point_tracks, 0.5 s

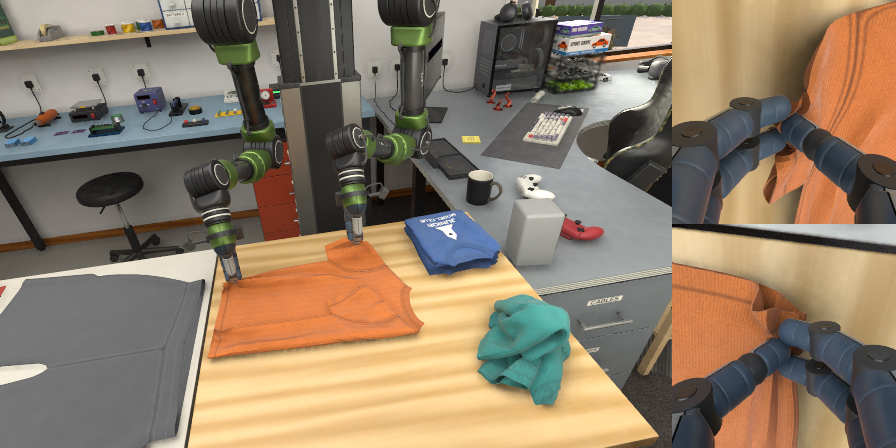R -243 124 920, 7 83 55, -35 -49 80, 0, tips 0 -5 145, 12 6 147, -12 2 146. L 50 34 971, 7 83 55, 15 53 -83, 0, tips 0 6 145, 12 -5 147, -12 -5 147. Base. Camera 632, -7 -83 -55
0: (220.8, 234.1, 0.854)
1: (233.0, 278.1, 0.912)
2: (231.8, 273.1, 0.928)
3: (0.000, -0.005, 0.145)
4: (0.012, 0.006, 0.147)
5: (-0.012, 0.002, 0.146)
10: (352.7, 194.7, 0.905)
11: (355.7, 239.0, 0.963)
12: (354.2, 234.5, 0.979)
13: (0.000, 0.006, 0.145)
14: (0.012, -0.005, 0.147)
15: (-0.012, -0.005, 0.147)
base: (0.000, 0.000, 0.000)

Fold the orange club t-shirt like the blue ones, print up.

0: (219.6, 231.7, 0.848)
1: (232.0, 276.2, 0.906)
2: (230.8, 271.0, 0.922)
3: (0.000, 0.020, 0.129)
4: (0.012, -0.016, 0.135)
5: (-0.012, -0.015, 0.136)
10: (352.7, 186.5, 0.875)
11: (355.7, 232.8, 0.932)
12: (354.2, 228.3, 0.948)
13: (0.000, -0.020, 0.129)
14: (0.012, 0.017, 0.135)
15: (-0.012, 0.018, 0.135)
